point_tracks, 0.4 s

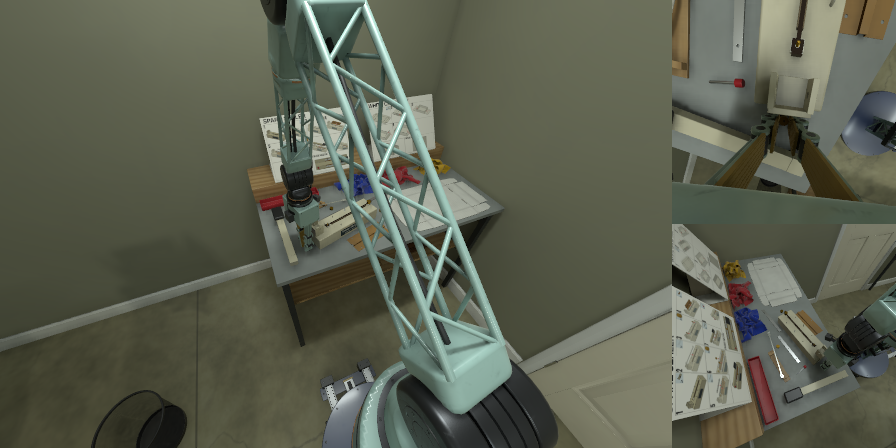R -125 83 991, 0 70 71, 61 57 -56, 17. Camera 792, 0 -70 -71
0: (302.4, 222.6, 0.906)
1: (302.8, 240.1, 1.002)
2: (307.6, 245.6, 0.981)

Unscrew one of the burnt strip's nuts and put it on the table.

0: (302.5, 222.8, 0.908)
1: (303.3, 240.9, 1.001)
2: (307.1, 245.2, 0.985)
